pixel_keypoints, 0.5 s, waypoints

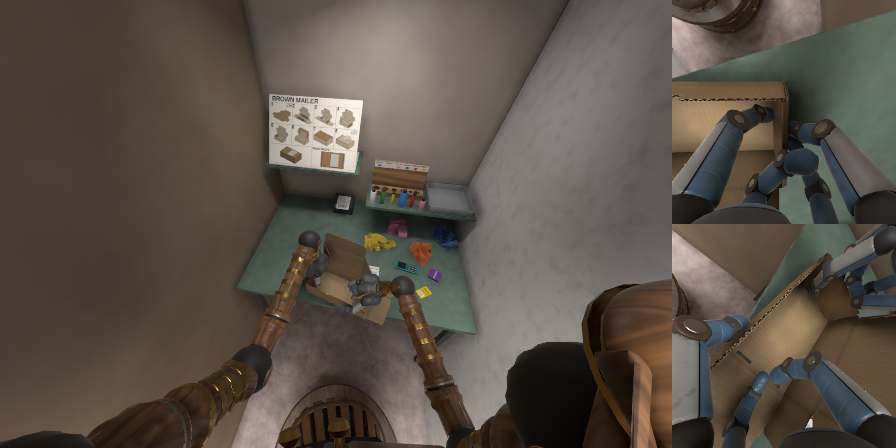R 66 294 986, -58 27 77, 38 -75 54, 136, tips 0 -79 178, -13 0 156, 0 77 178, -45 -1 177. L -97 235 1044, 0 61 79, -94 26 -20, 0, tips 0 17 180, 38 6 185, 1 27 112, -15 2 180. Base. Head -8 47. Camera 973, 0 -67 -74

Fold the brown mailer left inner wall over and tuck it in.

R533598506508622509519578501t500505500i500500500m501488499r483498503 L477557504476576505480574505t500498498i497502500m499496504r503500499 B499500500
